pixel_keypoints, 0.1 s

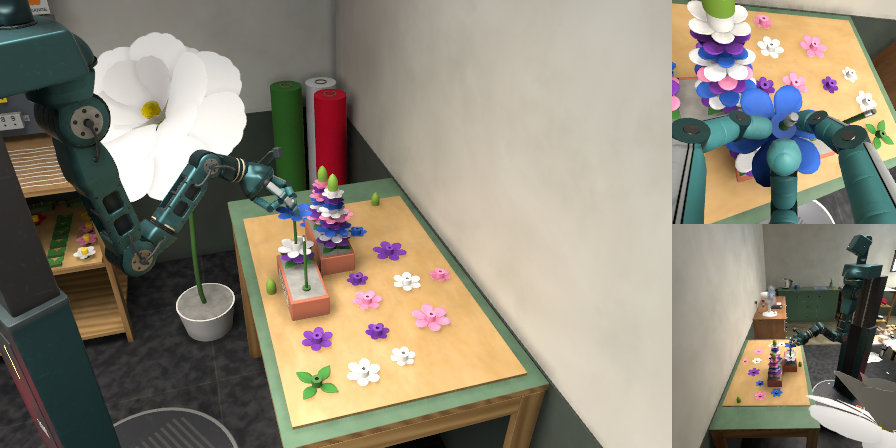R -115 -36 1415, 74 64 20, -33 60 -73, 24, tips 0 -21 144, 17 10 157, 19 -11 99. Base. Camera 1731, -1 -84 -55

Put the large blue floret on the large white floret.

R420457521457497516453507523t500506500i497499499m500500500
